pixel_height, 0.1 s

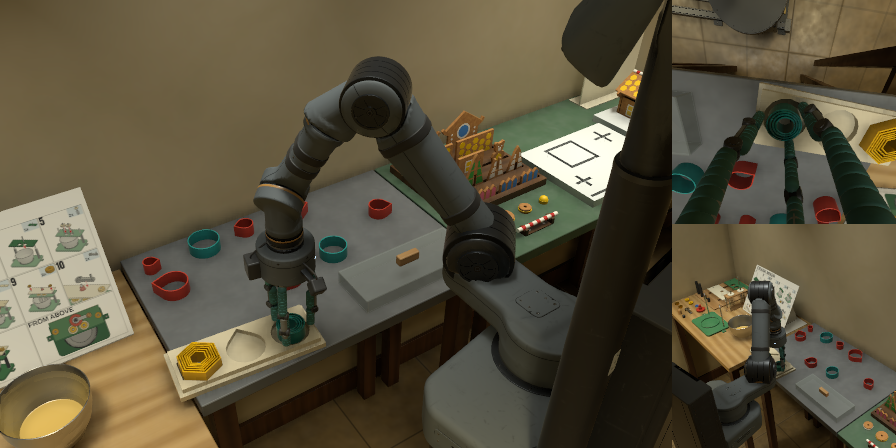R -104 905 884, -2 100 1, -15 1 -99, 62. Base. Camera 944, -1 61 80, 100 2 0

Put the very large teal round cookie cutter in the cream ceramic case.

R289318051 B500500500
